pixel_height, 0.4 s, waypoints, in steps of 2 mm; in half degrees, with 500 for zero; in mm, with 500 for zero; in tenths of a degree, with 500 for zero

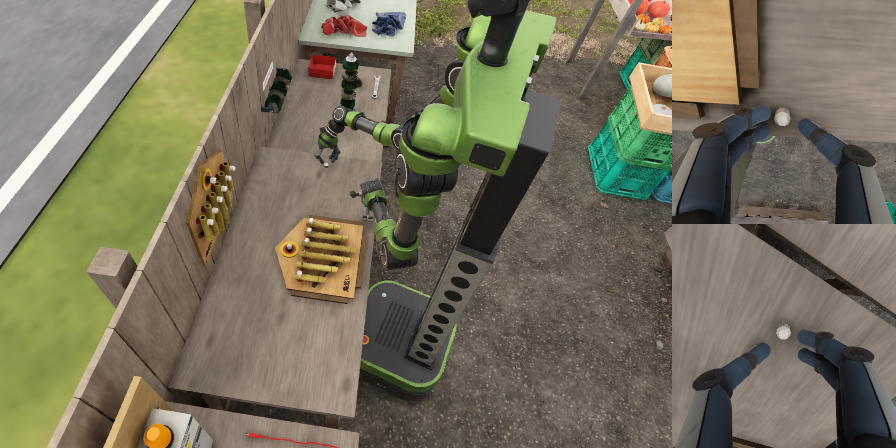R 13 1374 1432, -1 100 0, 90 0 44, 30, tips 0 -24 146, 12 23 147, -12 23 147. L 190 1393 1135, 0 100 0, 16 0 99, 30, tips 0 24 146, 12 -23 146, -12 -23 146. Base. Camera 2225, 3 79 61, 100 -4 0

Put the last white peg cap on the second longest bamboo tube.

Rt500500500i500500500m500500500 L367215409500500500488t500494499i500507500m500507500 B500500500
